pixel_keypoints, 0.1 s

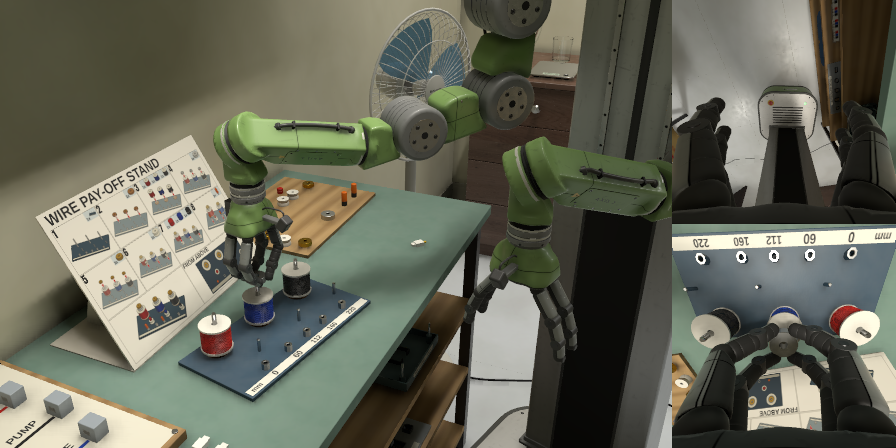R -143 89 1257, 3 89 45, -59 38 -72, 9, tips 19 -12 146, 18 13 146, -18 11 146, -18 -12 146. L 272 155 1052, 3 89 45, -74 -28 61, 126, tips 18 74 147, 18 -74 147, -18 -74 147, -18 74 147. Base. Camera 748, -3 -89 -45

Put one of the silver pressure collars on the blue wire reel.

R414489502423575500416582505t499506498i501491496m501494498r501507497 L687549500 B500500500
